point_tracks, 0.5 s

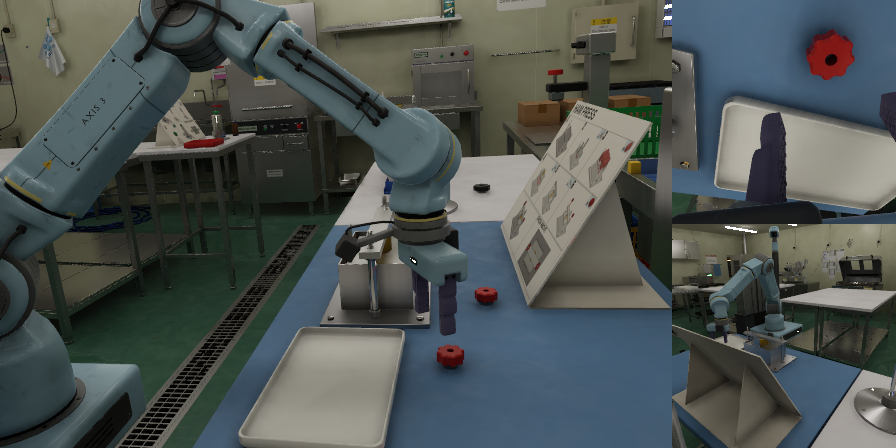R 111 101 703, 8 96 27, 29 23 -93, 57. Camera 364, -8 -96 -27
0: (419.2, 210.9, 0.671)
1: (410.2, 292.5, 0.739)
2: (437.0, 314.8, 0.668)

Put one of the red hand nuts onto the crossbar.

0: (422.0, 223.2, 0.662)
1: (409.3, 305.5, 0.728)
2: (443.7, 327.7, 0.660)
